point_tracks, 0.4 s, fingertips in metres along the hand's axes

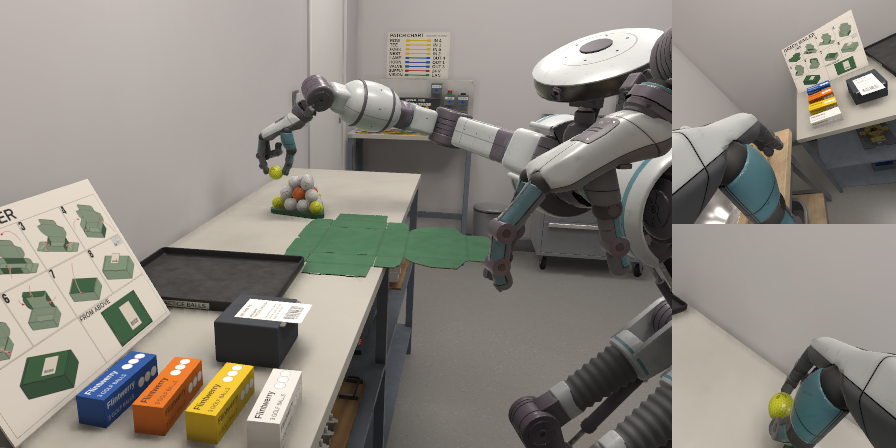R -177 -164 1740, -3 94 33, -98 -9 16, 21, tips 21 30 154, 23 87 155, 9 55 79. L 241 43 638, -1 96 28, 98 -4 17, 119, tips 21 14 152, 30 -130 154, 6 -130 154. Base. Camera 494, 1 -96 -28
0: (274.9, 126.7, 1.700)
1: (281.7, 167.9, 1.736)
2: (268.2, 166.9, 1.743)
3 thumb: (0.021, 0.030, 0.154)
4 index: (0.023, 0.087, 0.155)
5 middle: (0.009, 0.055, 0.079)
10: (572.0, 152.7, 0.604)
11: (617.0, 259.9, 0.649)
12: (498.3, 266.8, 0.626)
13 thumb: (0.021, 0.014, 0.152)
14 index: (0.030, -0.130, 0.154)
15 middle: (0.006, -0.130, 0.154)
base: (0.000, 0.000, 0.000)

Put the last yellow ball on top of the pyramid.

0: (292.8, 118.4, 1.790)
1: (296.8, 157.8, 1.822)
2: (289.2, 157.2, 1.830)
3 thumb: (0.022, 0.041, 0.152)
4 index: (0.024, 0.075, 0.153)
5 middle: (0.009, 0.055, 0.080)
10: (571.9, 152.6, 0.604)
11: (617.0, 259.8, 0.649)
12: (498.4, 266.8, 0.626)
